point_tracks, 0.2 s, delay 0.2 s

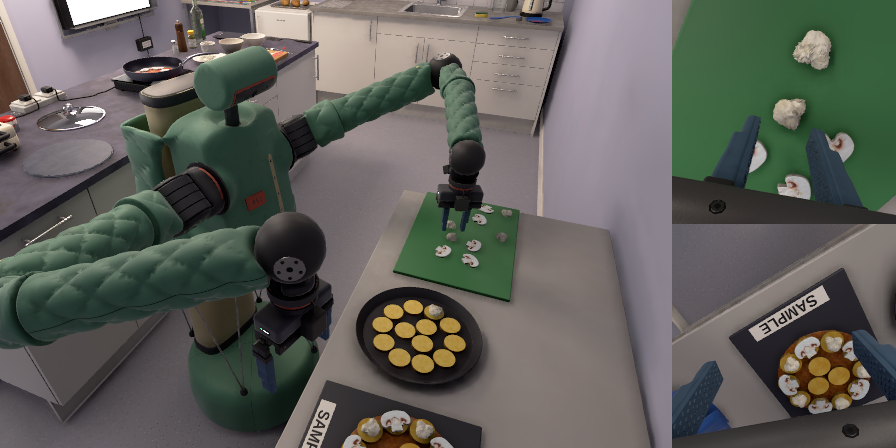R -58 198 671, -1 81 58, 61 -46 65, 110. L 323 5 1231, -1 81 58, 100 3 -2, 40. Camera 775, 1 -81 -58
0: (292.9, 297.7, 0.601)
1: (265.8, 384.9, 0.629)
2: (323.7, 328.5, 0.713)
10: (459.8, 187.4, 1.161)
11: (463.3, 225.2, 1.230)
12: (441.3, 224.6, 1.231)

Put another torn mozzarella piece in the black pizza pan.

0: (293.1, 298.4, 0.601)
1: (266.1, 385.6, 0.629)
2: (323.9, 329.0, 0.713)
10: (460.1, 186.6, 1.166)
11: (463.6, 224.2, 1.236)
12: (441.6, 223.5, 1.238)
